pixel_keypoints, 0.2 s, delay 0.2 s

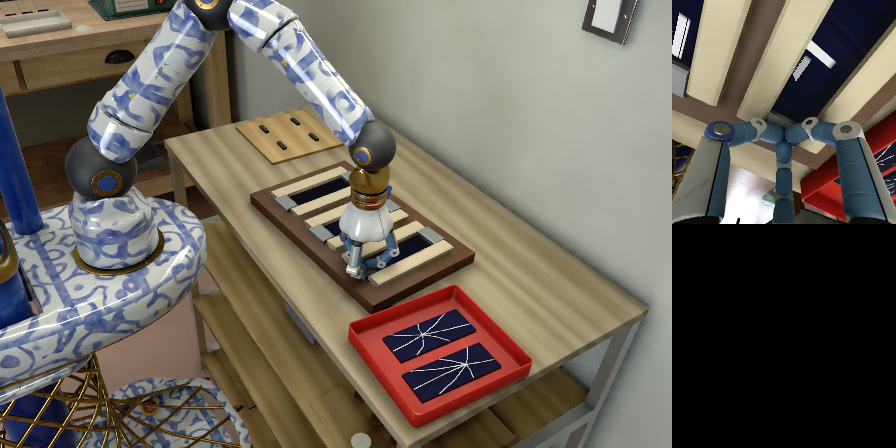R 48 81 1103, -3 80 60, 60 50 -63, 3, tips 0 -10 131, 9 5 131, -8 5 130. Base. Camera 1592, 3 -80 -59

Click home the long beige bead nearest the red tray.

R538475495530552494536560497t500512492i484491486m516490487
